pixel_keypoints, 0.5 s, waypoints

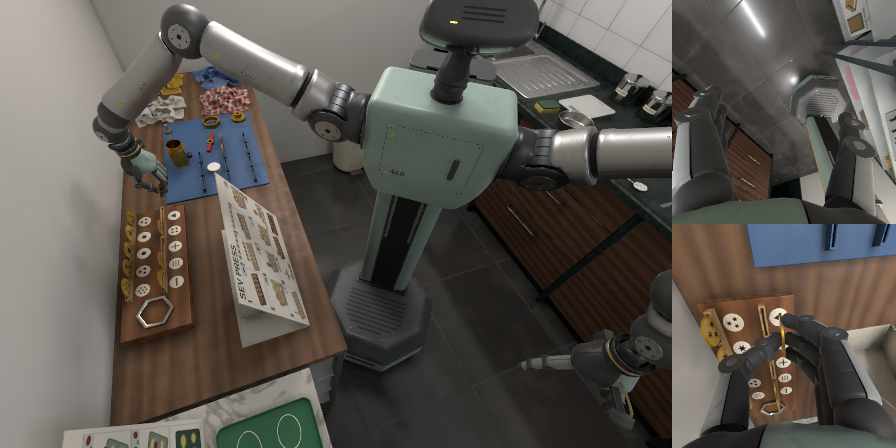R -561 -114 1033, 10 58 81, 94 -32 11, 0, tips 0 -10 145, 23 6 147, 0 6 146, -23 5 147. L 450 303 638, -4 61 79, -95 -28 16, 126, tips 0 76 145, 23 -74 147, 0 -74 147, -23 -74 147. Base. Camera 1706, 4 -61 -79

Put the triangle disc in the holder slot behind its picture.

R297426516315467515322465515t500510495i500493497m500496498r500493497 L770704500689710500768750500 B500500500
